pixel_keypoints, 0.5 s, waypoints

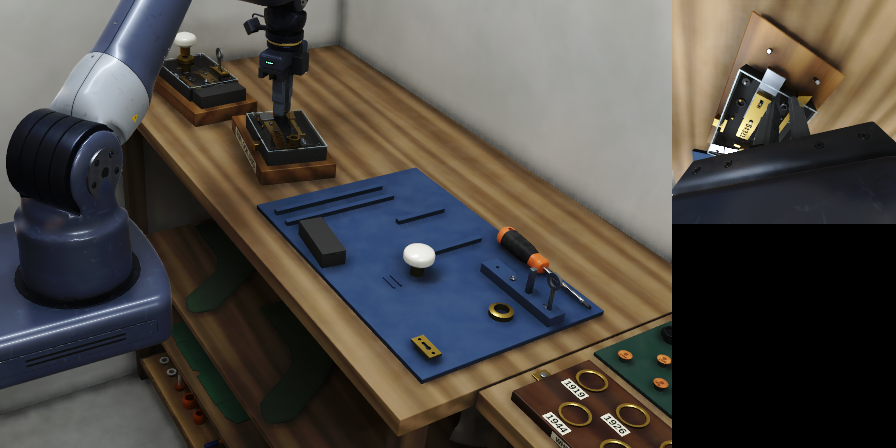R -103 -223 1625, -7 85 53, 40 -46 79, 15. Base. Camera 755, 7 -84 -53

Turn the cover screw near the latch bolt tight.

R448235500451330502439320498 B500500500
